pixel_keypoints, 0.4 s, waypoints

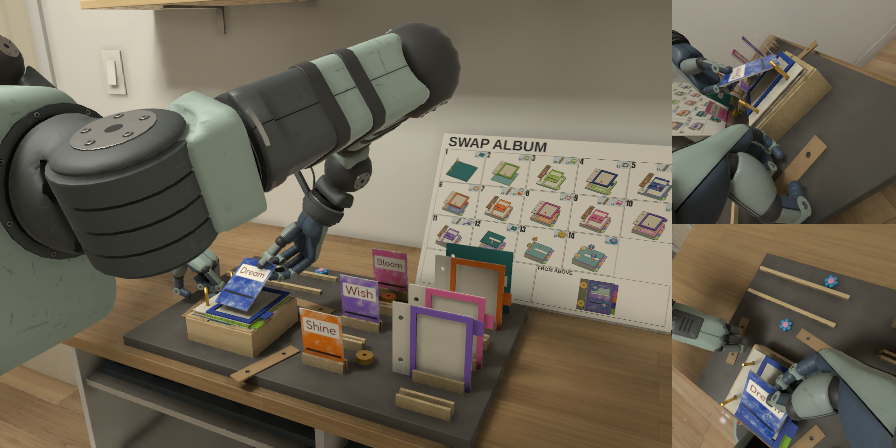R -111 64 886, -80 56 -19, 20 57 80, 0, tips 13 35 104, 17 45 105, 4 43 105, -11 41 102. L -236 132 987, 4 94 34, -95 -7 30, 20, tips 14 -17 91, 14 -62 92, 5 -36 62, -8 -34 56. Base. Camera 470, -3 -94 -33

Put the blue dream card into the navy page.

R490500501426557498431570502t501512496i500493497m500496499r500499499 L356516500353610501375614499t500500500i499500500m500500500r500500499 B500500500
